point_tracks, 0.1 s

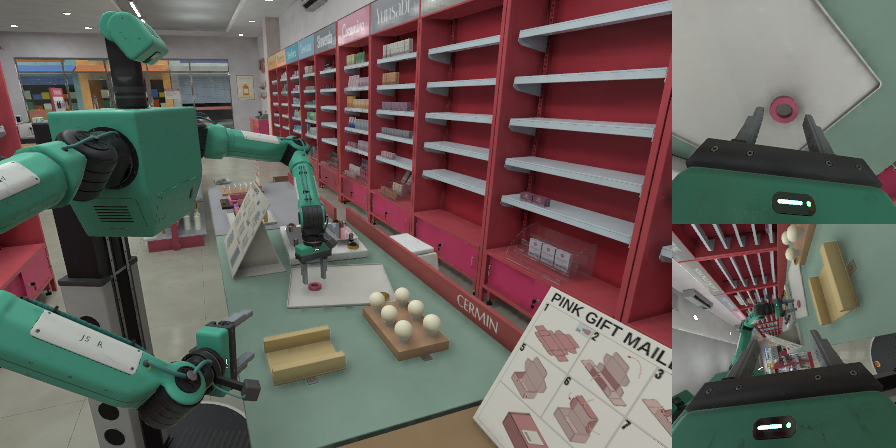R -171 213 773, 30 -14 94, 1 99 14, 74. L -71 177 1339, 2 95 30, -84 18 -51, 59. Base. Camera 618, -2 -95 -30
0: (207.9, 364.2, 0.659)
1: (244.2, 311.0, 0.766)
2: (246.3, 357.9, 0.779)
10: (312.0, 242.5, 1.303)
11: (303.0, 279.6, 1.318)
12: (323.5, 273.7, 1.359)
base: (0.000, 0.000, 0.000)

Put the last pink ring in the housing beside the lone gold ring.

0: (208.0, 364.4, 0.659)
1: (244.3, 311.1, 0.766)
2: (246.3, 358.0, 0.779)
10: (312.3, 244.4, 1.305)
11: (303.3, 281.4, 1.321)
12: (323.8, 275.4, 1.361)
